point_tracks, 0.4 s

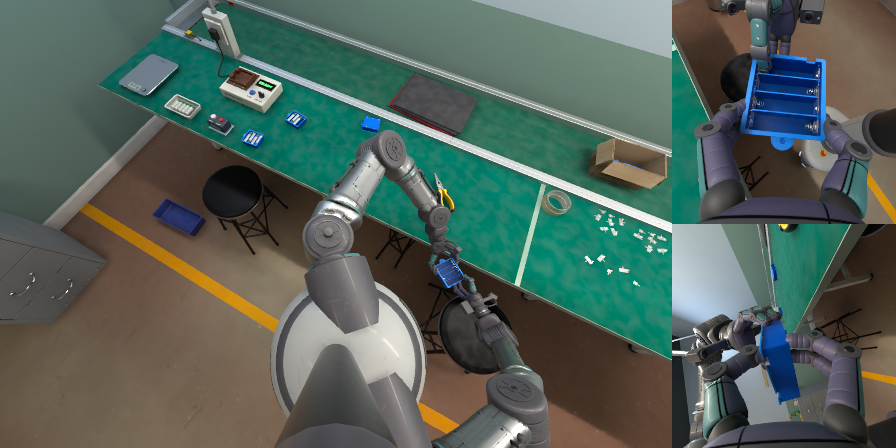R 347 149 707, -34 -78 53, -3 57 82, 6, tips 0 -10 82, 8 7 84, -8 8 84. L 312 122 710, 34 86 38, -89 42 -16, 52, tips 0 32 96, 8 -31 97, -8 -31 97. Camera 812, 0 -36 -93
0: (484.1, 316.3, 0.644)
1: (458.5, 273.3, 0.696)
2: (454.5, 277.0, 0.718)
3: (0.000, -0.010, 0.082)
4: (0.008, 0.007, 0.084)
5: (-0.008, 0.008, 0.084)
10: (436.2, 230.1, 0.664)
11: (433.5, 271.5, 0.704)
12: (454.1, 260.0, 0.716)
13: (0.000, 0.032, 0.096)
14: (0.008, -0.031, 0.097)
15: (-0.008, -0.031, 0.097)

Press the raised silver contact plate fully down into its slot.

0: (484.2, 316.4, 0.644)
1: (458.9, 273.2, 0.695)
2: (454.4, 277.3, 0.719)
3: (0.000, -0.013, 0.083)
4: (0.008, 0.008, 0.084)
5: (-0.008, 0.009, 0.085)
10: (436.2, 230.2, 0.664)
11: (435.6, 270.3, 0.705)
12: (452.0, 261.2, 0.715)
13: (0.000, 0.010, 0.092)
14: (0.008, -0.010, 0.094)
15: (-0.008, -0.009, 0.093)
